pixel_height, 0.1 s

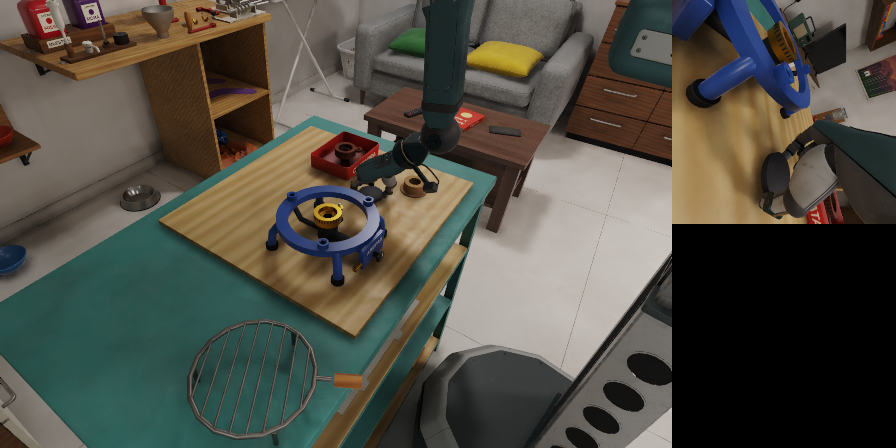R 93 576 793, -2 92 38, -100 -3 4, 34, tips 15 12 124, 15 79 125, 6 44 71. Camera 605, 1 65 76, 100 -2 0

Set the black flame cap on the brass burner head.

R370189037500500500485t501517498i501483498m500500498
